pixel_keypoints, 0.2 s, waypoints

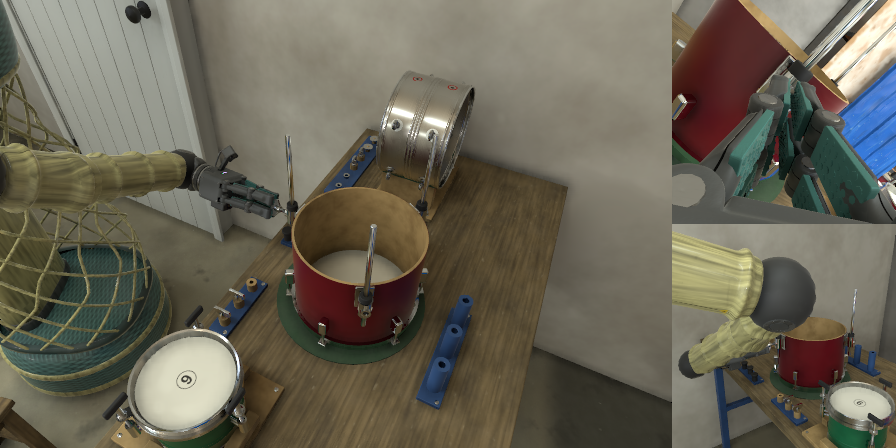R -141 -41 919, 87 35 -33, -43 24 -87, 5. Base. Camera 1556, 2 -71 -70

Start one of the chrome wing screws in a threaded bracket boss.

R387439501435466499430469505 B500500500
